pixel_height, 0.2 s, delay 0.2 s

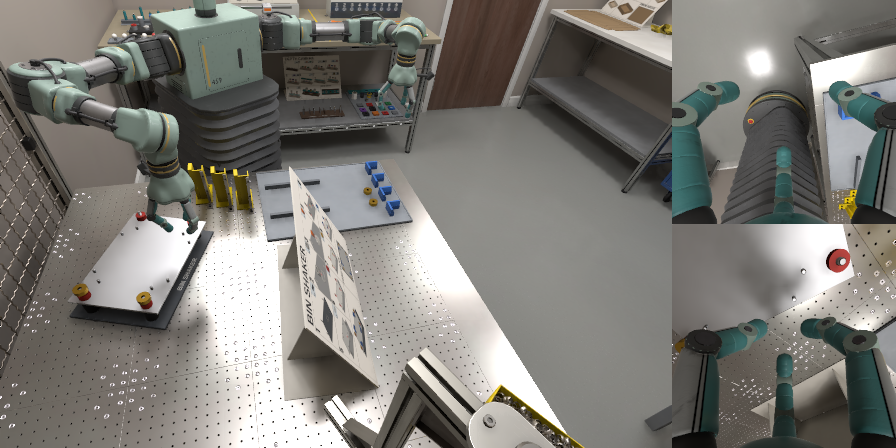R -325 621 632, 0 100 -2, 91 1 42, 38, tips 0 -27 147, 24 13 147, -23 14 147. L 251 589 1226, 1 100 0, 52 0 -86, 94, tips 0 55 146, 47 -27 147, -47 -27 147. Base. Camera 767, 4 69 72, 100 -6 0

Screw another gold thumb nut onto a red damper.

R226203149501433500499i500500500m500500500 L397106178500500500499i501500500m500500499 B500500500
